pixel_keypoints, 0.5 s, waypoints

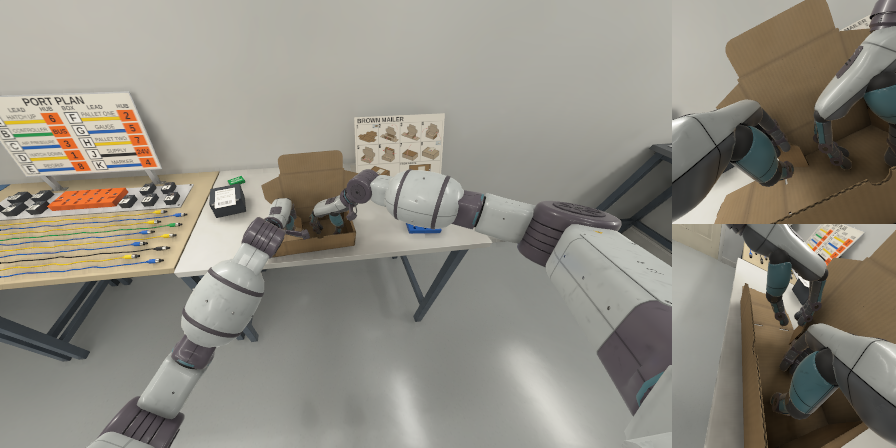R -33 28 835, 0 71 71, -92 -27 27, 44, tips 22 26 152, 30 89 154, 6 92 154. L -159 -8 807, 8 31 95, 16 93 -32, 18, tips 21 -39 153, 30 -78 155, 6 -78 155. Base. Head -7 45. Camera 1482, 0 -71 -71

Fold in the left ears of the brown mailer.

R489477509500517506482508510t499498501i500502500m500500500 L424477373441518369441497388t500507500i500495500m500495500 B500500500
